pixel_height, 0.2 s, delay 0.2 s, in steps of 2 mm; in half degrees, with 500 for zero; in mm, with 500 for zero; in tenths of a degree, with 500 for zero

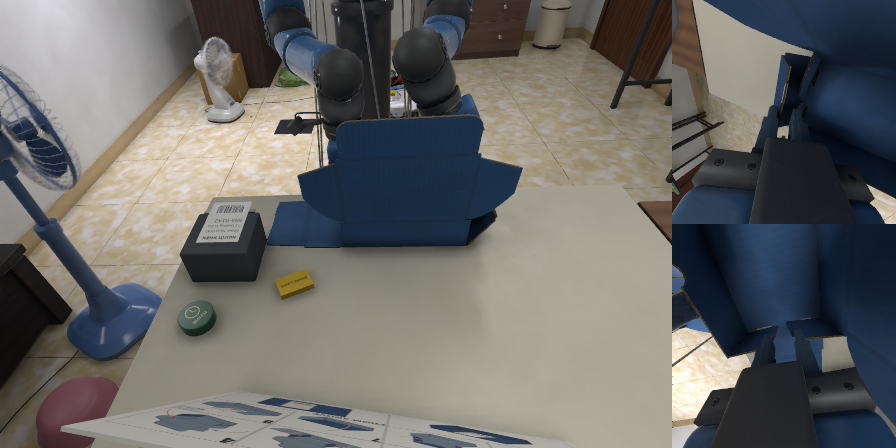R -12 442 603, 0 100 -1, -11 -1 -99, 30. L 204 397 588, 43 90 -4, -90 44 7, 20. Base. Camera 1323, -5 65 75, 100 8 0

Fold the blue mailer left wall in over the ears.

R346195434502500501503 L470166465501500509540 B500500500
